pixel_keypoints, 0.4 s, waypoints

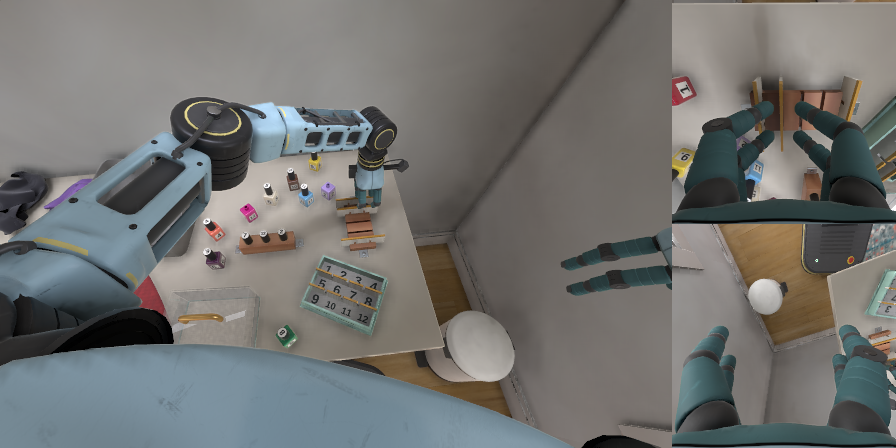R 396 84 351, 2 53 85, -97 -19 14, 112, tips 19 -66 131, 19 66 131, -19 66 131, -19 -66 131. L 80 -68 702, 2 54 84, 9 84 -54, 21, tips 19 19 131, 19 -19 131, -19 -19 131, -19 19 131. Base. Camera 645, -2 -53 -85

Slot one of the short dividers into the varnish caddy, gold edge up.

R885531498845608499737575498t500500500i500500500m500500500r500500500 L533418518530474515526453519i500500500m500499500r500501500 B500500500
